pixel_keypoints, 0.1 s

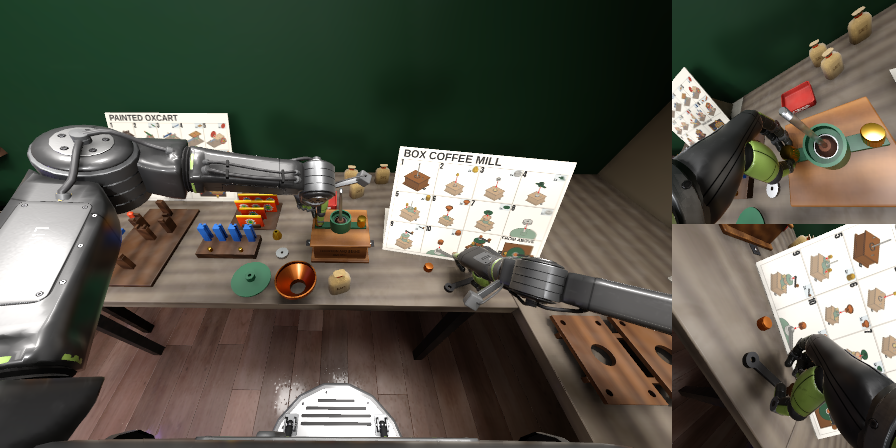R 351 141 594, 31 57 76, -33 -69 65, 16, tips 18 25 107, 17 68 108, 6 44 74, -10 40 66, -21 39 60. L -48 -19 624, 1 69 72, 28 69 -66, 17, tips 14 -31 124, 23 -63 125, 6 -62 125, -9 -40 58, -21 -40 53. Base. Head 0 47. Camera 558, 0 -69 -73

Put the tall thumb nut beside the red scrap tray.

R638546500636588496625567505t500501500i500500500m500500500r500500500l500500500 L480433497484490508479484487t502484495i499507498m500506498r500499499l500499499 B500500500
